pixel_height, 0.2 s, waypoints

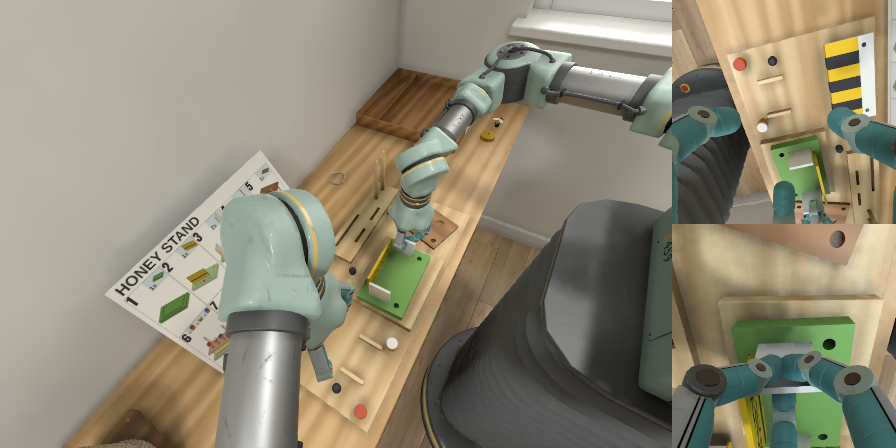R 105 629 405, -4 100 -2, 45 0 -90, 1, tips 0 -8 145, 6 1 145, -11 6 146. L -69 438 135, 0 100 0, -96 0 27, 70, tips 0 43 147, 37 -21 147, -37 -21 147. Base. Camera 728, -8 80 59, 100 10 0

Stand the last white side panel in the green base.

R404241094499500499502t500513493i483492488m521488486 L317331290500500500499t500500500i500500500m500500500 B500500500
